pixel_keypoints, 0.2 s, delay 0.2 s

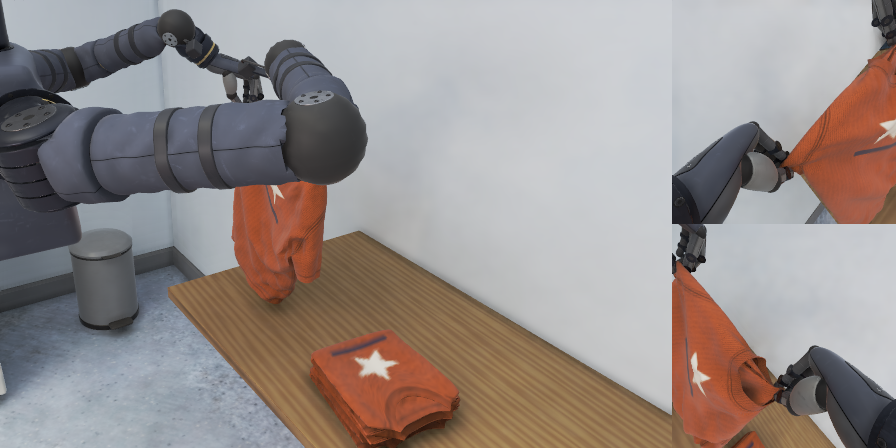R -15 -134 1070, 5 81 58, 54 -51 67, 0, tips 15 40 125, 21 52 126, 2 47 125, -12 47 122, -28 49 110. L -189 -241 1288, 13 87 48, -94 26 -20, 0, tips 13 -39 125, 22 -51 126, 3 -49 125, -12 -47 122, -28 -49 110. Base. Camera 769, 6 -90 -43

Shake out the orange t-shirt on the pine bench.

R486252496495347508501338506t505534483i498480491m503491495l500500500 L402256511418336514427331512t506465483i496522490m502508496r500500500l500500500
